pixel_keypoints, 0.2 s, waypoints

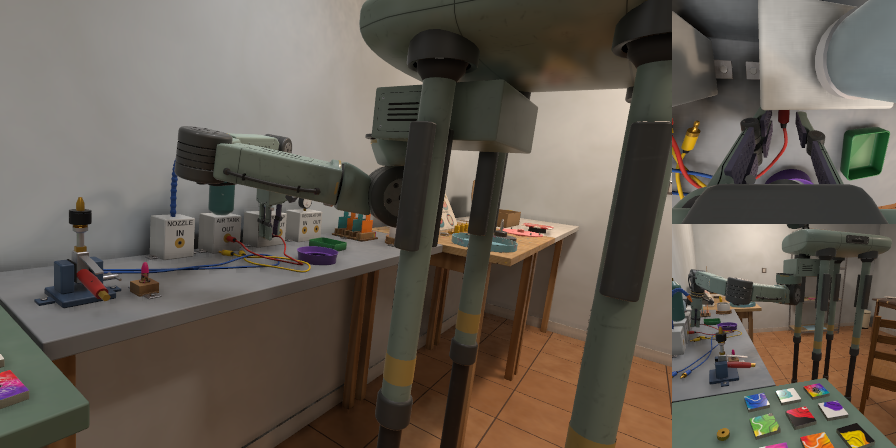R -192 19 1154, -12 92 37, 61 -23 76, 30. Base. Camera 259, 9 -99 -14

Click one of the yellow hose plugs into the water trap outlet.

R439438484429499484442493485 B500500500
